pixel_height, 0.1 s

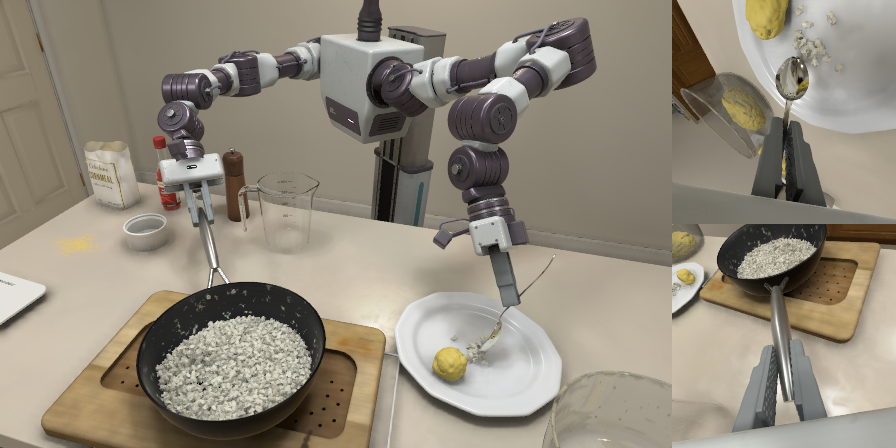R -233 423 679, 32 60 -73, -92 1 -38, 16. L 282 442 490, 21 74 -63, 54 46 71, 6. Camera 544, 1 52 85, 100 -3 0

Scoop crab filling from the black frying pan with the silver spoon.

R204225120500499500486 L509304104508499509494
